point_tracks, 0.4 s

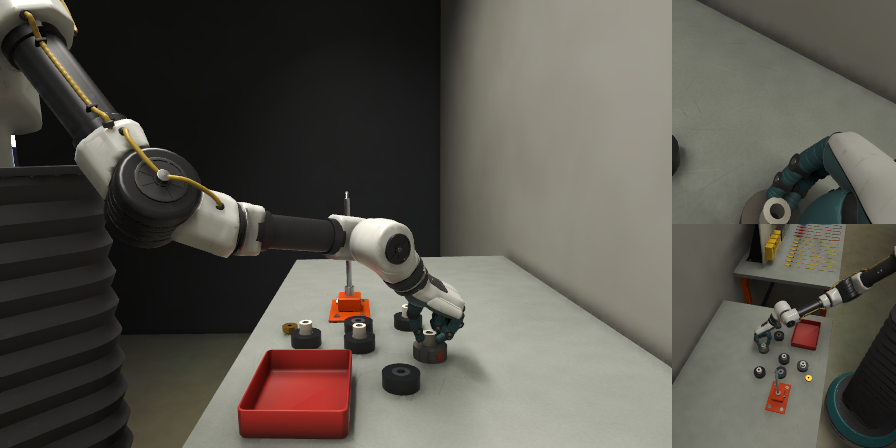R 163 190 759, -3 88 47, 99 -6 16, 16, tips 15 30 124, 24 61 126, 7 60 125, -9 41 57, -21 40 52. Base. Camera 344, -3 -99 -14
0: (439.1, 275.6, 0.703)
1: (419.4, 334.2, 0.756)
2: (439.3, 332.2, 0.762)
3: (0.015, 0.030, 0.124)
4: (0.024, 0.061, 0.126)
5: (0.007, 0.060, 0.125)
6: (-0.009, 0.041, 0.057)
7: (-0.021, 0.040, 0.052)
base: (0.000, 0.000, 0.000)

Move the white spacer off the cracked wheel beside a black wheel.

0: (439.0, 266.4, 0.701)
1: (423.4, 325.4, 0.756)
2: (435.1, 324.3, 0.759)
3: (0.017, 0.041, 0.121)
4: (0.022, 0.052, 0.124)
5: (0.006, 0.057, 0.124)
6: (-0.010, 0.043, 0.056)
7: (-0.021, 0.041, 0.051)
